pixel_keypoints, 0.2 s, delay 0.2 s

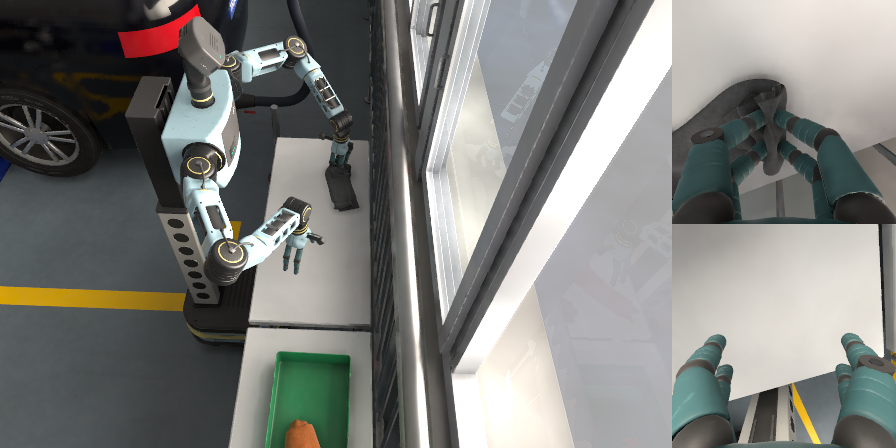R -120 96 1622, -2 61 79, -38 73 -58, 112, tips 18 -66 131, 19 66 131, -19 66 131, -19 -66 131. L 21 -252 1995, 1 55 84, 42 -76 50, 4, tips 19 -3 129, 19 -23 130, -19 -22 130, -19 0 129. Base. Camera 1462, 2 -62 -79

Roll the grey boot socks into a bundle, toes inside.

R461509500471520500454565500t501500501i500500500m500500500r500499499 L502393471502410478502414482t500488493i500521492m500521491r500481487 B500500500
